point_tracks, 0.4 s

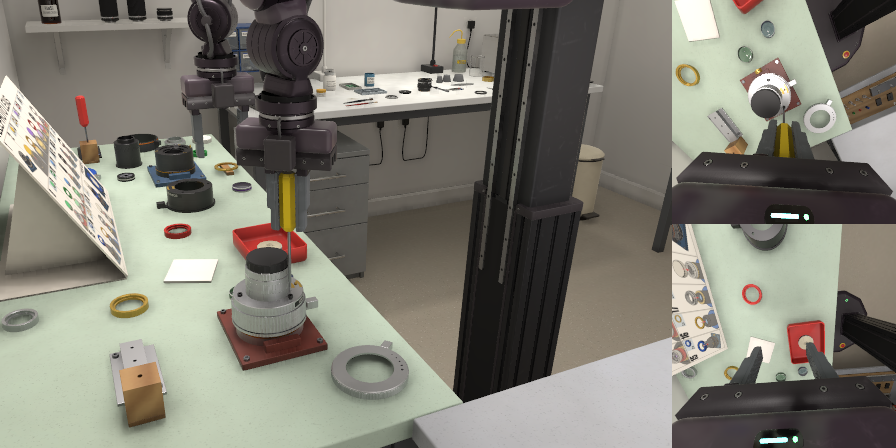R -194 -129 1013, -1 92 40, 92 -15 37, 62. L -58 -6 737, -1 92 40, 99 7 -15, 20. Base. Camera 471, 1 -92 -40
0: (216.1, 75.0, 0.965)
1: (196.4, 149.3, 0.998)
2: (244.3, 144.4, 1.028)
10: (285.8, 122.7, 0.689)
11: (303.8, 219.5, 0.734)
12: (272.5, 217.2, 0.739)
base: (0.000, 0.000, 0.000)

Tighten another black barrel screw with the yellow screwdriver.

0: (216.4, 74.8, 0.965)
1: (196.7, 149.1, 0.998)
2: (244.5, 144.3, 1.028)
10: (283.3, 122.5, 0.688)
11: (292.3, 216.0, 0.743)
12: (279.5, 220.3, 0.730)
